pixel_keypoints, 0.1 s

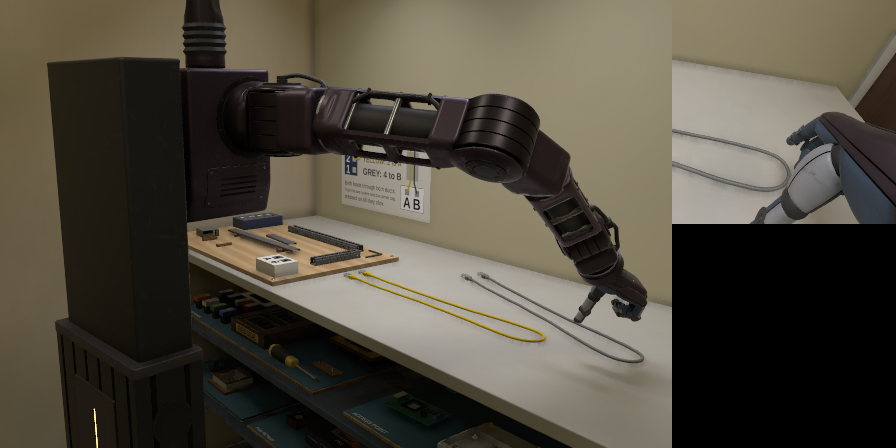R 442 150 1084, -4 82 57, 99 -2 10, 60, tips 13 -11 103, 13 88 104, 5 37 63, -8 33 55, -18 33 50. Base. Camera 1287, 0 -98 -20

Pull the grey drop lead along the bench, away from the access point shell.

R792552502751640502789637501t500511499i500489496m500500500r500500500l500500500 B500500500
